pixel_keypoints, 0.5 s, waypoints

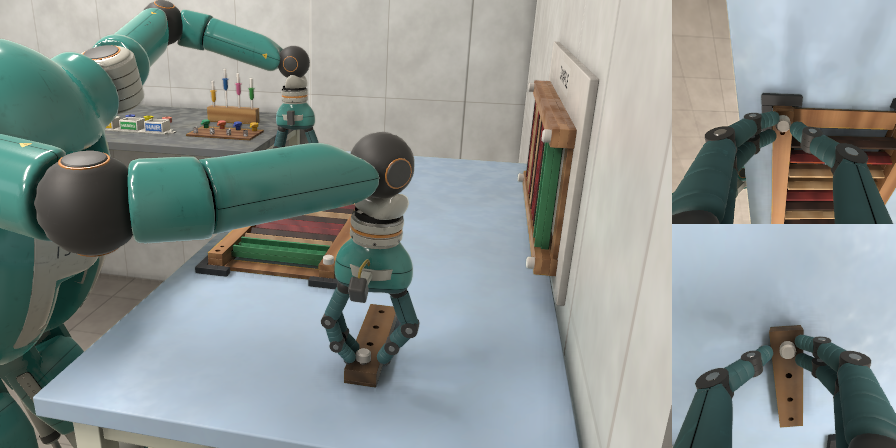R 39 154 782, -5 93 37, -97 -13 21, 24, tips 0 -21 146, 12 20 146, -12 20 147. L -91 -139 1497, 2 94 34, 97 7 -23, 13, tips 0 15 144, 12 -13 146, -12 -16 147. Base. Camera 458, 1 -94 -35

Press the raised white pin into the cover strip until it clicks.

R537554500t500500500i500500500m500500500 L446331503460406501444407503t500503501i500496501m500499500 B500500500
